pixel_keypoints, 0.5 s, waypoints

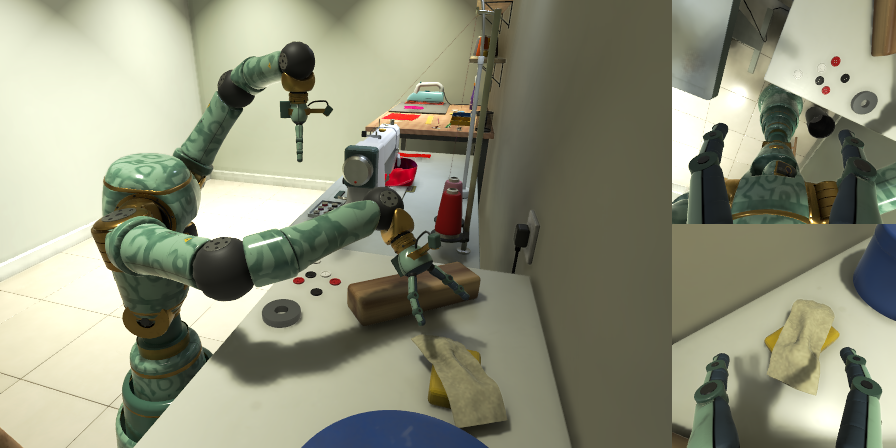R 154 119 577, 47 83 -29, -78 25 -57, 83, tips 0 -50 97, 0 49 96. L -73 -148 821, 0 92 40, 7 40 -91, 83, tips 0 50 96, 0 -49 97. Camera 1365, 0 -92 -40

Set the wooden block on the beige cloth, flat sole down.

R537510531595566615587614575t500500500i500500500 L462299500463400500464383500
